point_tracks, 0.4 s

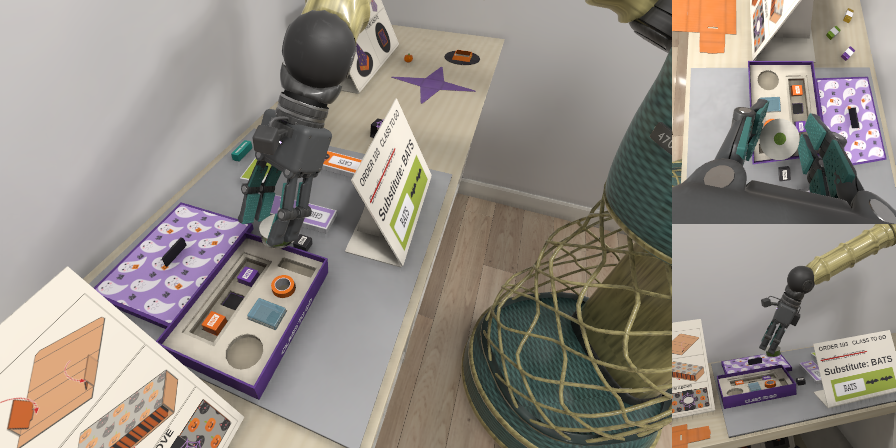R -93 -5 539, -32 87 37, -73 -48 48, 50. Base. Camera 561, -2 -70 -71
0: (292.7, 139.1, 0.494)
1: (285.9, 231.8, 0.522)
2: (253.7, 208.3, 0.556)
base: (0.000, 0.000, 0.000)

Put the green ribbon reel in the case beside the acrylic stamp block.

0: (265.3, 204.1, 0.453)
1: (250.8, 297.2, 0.485)
2: (227.4, 268.6, 0.517)
